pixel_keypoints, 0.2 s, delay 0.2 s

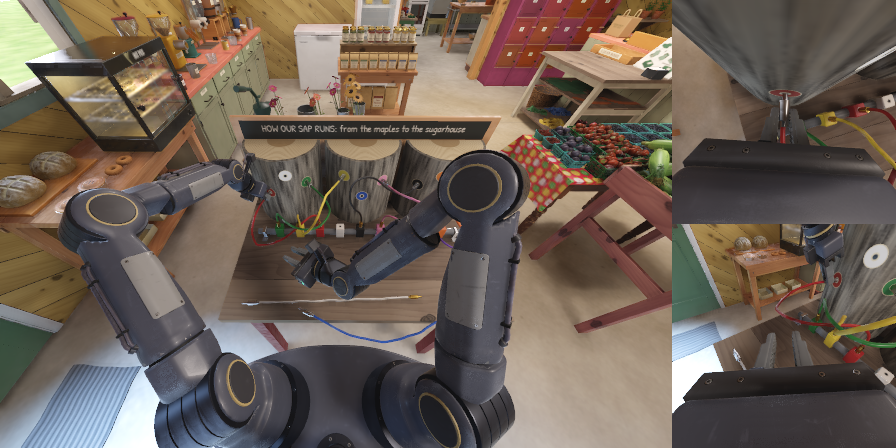R -129 89 651, -73 -17 66, 55 -71 44, 23. L -270 -105 851, 18 20 96, 93 27 -23, 14. Base. Head 0 50. Camera 772, 0 -64 -77

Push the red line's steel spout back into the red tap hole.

R483562499450553499459536499 L415436512434453513430451509 B500500501
